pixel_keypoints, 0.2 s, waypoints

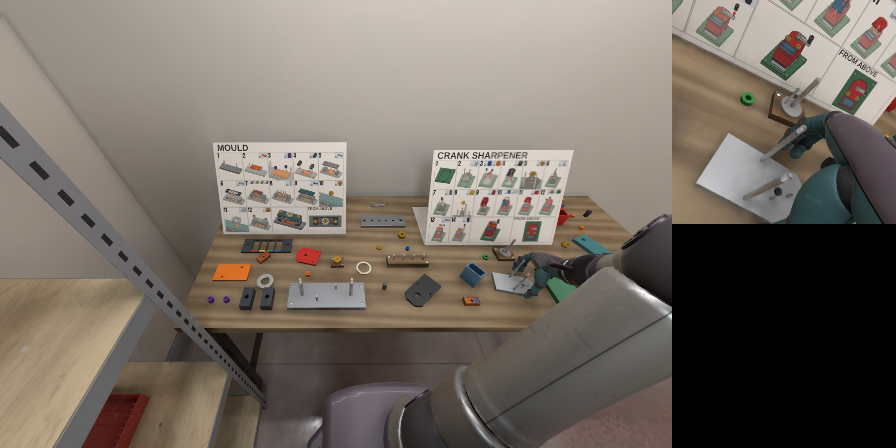R 523 158 697, -7 70 71, 23 -68 69, 72, tips 15 3 124, 24 91 125, 6 90 125, -10 40 66, -22 39 59. Base. Head 0 45. Camera 1417, 0 -71 -71

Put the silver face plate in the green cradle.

R710550522687612516677567522t500500500i500500500m500500500r500500499l500500500
